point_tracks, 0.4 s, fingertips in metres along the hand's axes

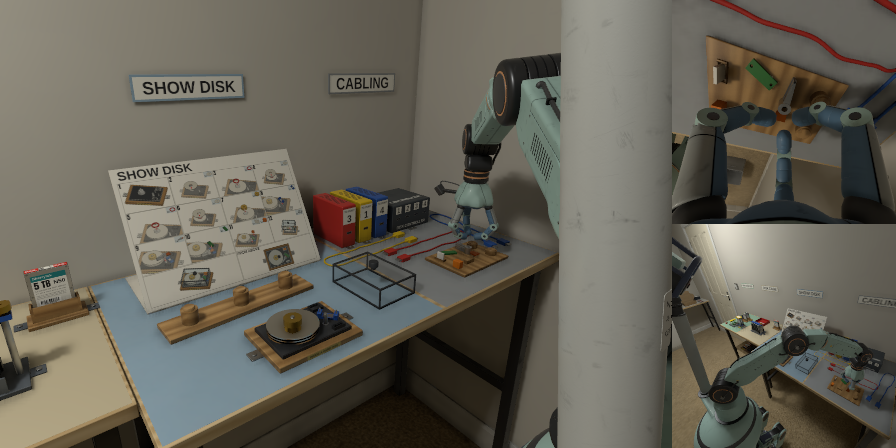R 344 35 1092, 0 94 34, 90 -15 40, 21, tips 0 -18 133, 16 9 133, -16 9 133. Base. Camera 464, 0 -94 -35
0: (473.4, 191.8, 1.051)
1: (462.2, 237.9, 1.084)
2: (474.4, 235.4, 1.100)
3 thumb: (0.000, -0.018, 0.133)
4 index: (0.016, 0.009, 0.133)
5 middle: (-0.016, 0.009, 0.133)
base: (0.000, 0.000, 0.000)

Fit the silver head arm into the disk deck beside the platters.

0: (473.0, 192.8, 1.052)
1: (461.8, 238.8, 1.086)
2: (474.1, 236.3, 1.102)
